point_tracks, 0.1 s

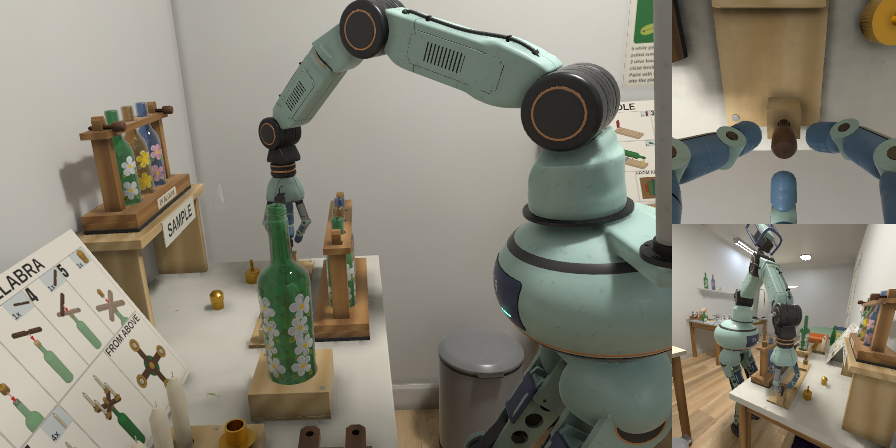R -114 28 1326, 6 95 31, -85 -12 52, 33, tips 0 -25 147, 21 13 146, -21 12 147. Base. Camera 507, -6 -95 -31
0: (283.8, 186.5, 1.289)
1: (297.0, 236.1, 1.312)
2: (279.3, 233.2, 1.340)
3: (0.000, -0.025, 0.147)
4: (0.021, 0.013, 0.146)
5: (-0.021, 0.012, 0.147)
base: (0.000, 0.000, 0.000)

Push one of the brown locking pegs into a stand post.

0: (284.3, 190.4, 1.292)
1: (297.3, 239.9, 1.315)
2: (279.6, 236.9, 1.343)
5: (-0.022, 0.013, 0.147)
